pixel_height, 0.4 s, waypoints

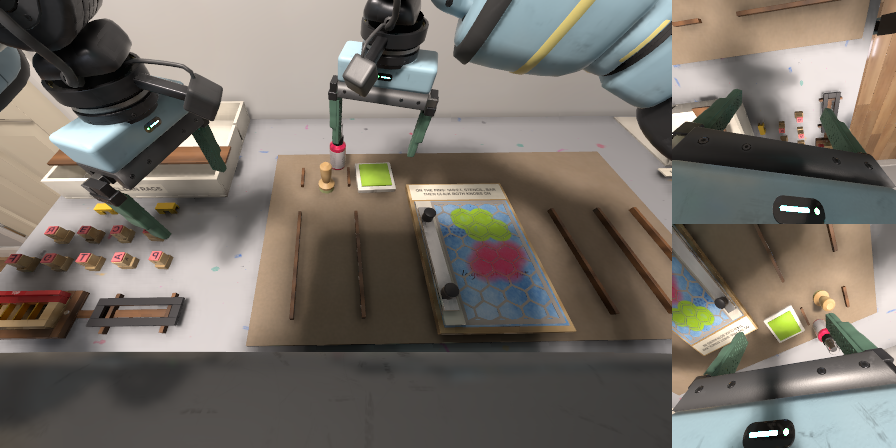R 60 245 316, -1 100 2, -97 -1 24, 110. L -193 244 207, 0 100 -1, -33 -1 -94, 110. Base. Head 0 57. Camera 398, 0 84 54, 100 0 0

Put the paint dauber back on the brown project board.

done
